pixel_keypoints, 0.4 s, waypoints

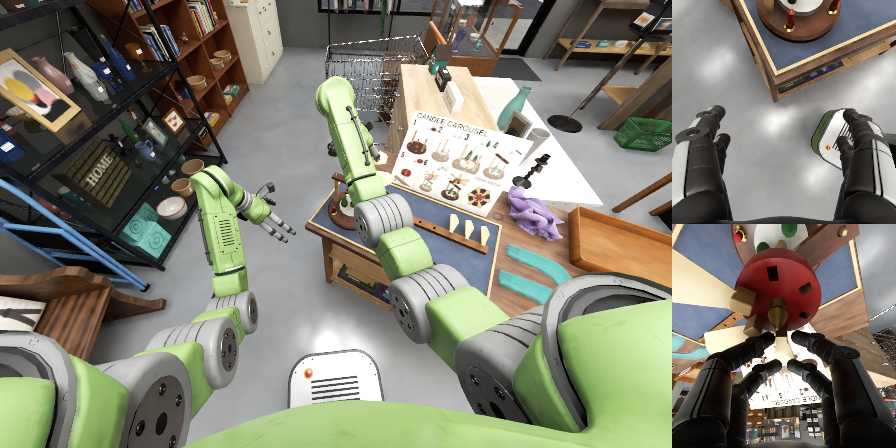R 108 -212 731, 45 31 84, -44 -74 51, 17, tips 18 -17 147, 18 16 147, -18 10 145, -18 -10 145. L -193 -12 749, 40 32 86, 56 66 -50, 126, tips 18 74 147, 18 -74 147, -18 -74 147, -18 74 147. Base. Camera 737, 0 -57 -82

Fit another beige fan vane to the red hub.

R526356450544400454536387462t501497500i500504500m500508501r500492501 L416473500451516500433473500 B500500500
